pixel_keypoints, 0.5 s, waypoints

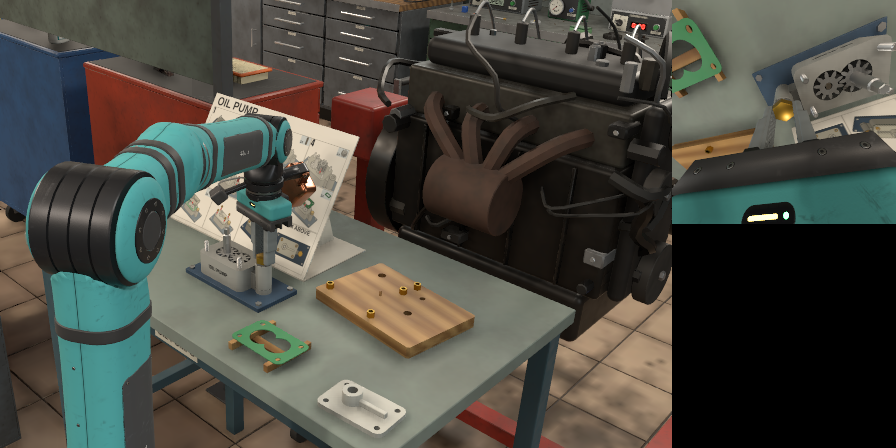R -133 56 1417, -4 90 43, -63 -35 69, 25. Camera 1583, 4 -91 -42

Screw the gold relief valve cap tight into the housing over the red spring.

R427456500424549505431542494
